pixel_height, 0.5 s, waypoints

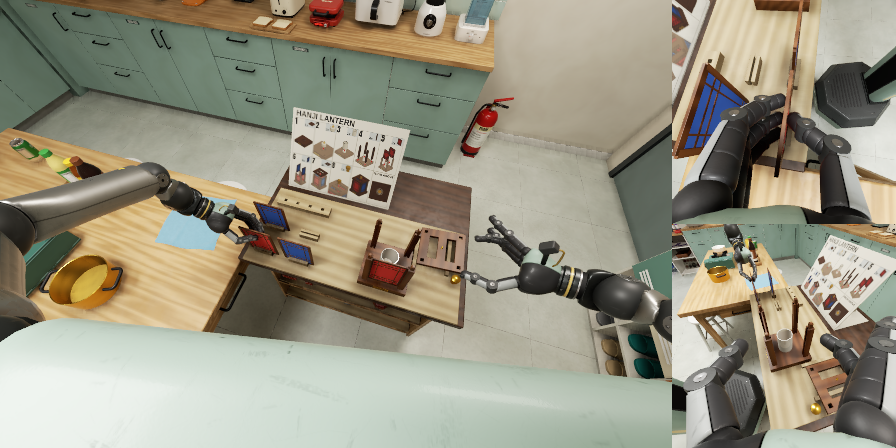R 316 545 248, -78 37 50, 53 -2 85, 85, tips 0 -52 145, 23 100 131, 0 50 147, -23 100 131. L -253 710 404, 68 73 -6, -22 12 -97, 1, tips 0 12 146, 23 -7 148, 0 -7 147, -23 -7 148. Base. Head 6 58. Camera 850, 0 85 52, 100 0 0

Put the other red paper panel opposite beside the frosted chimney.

R475256305500500500501t500499500i500502498m500500500r500502498 L250224185500500500499t500478488i500513493m500513493r500513493 B500500500
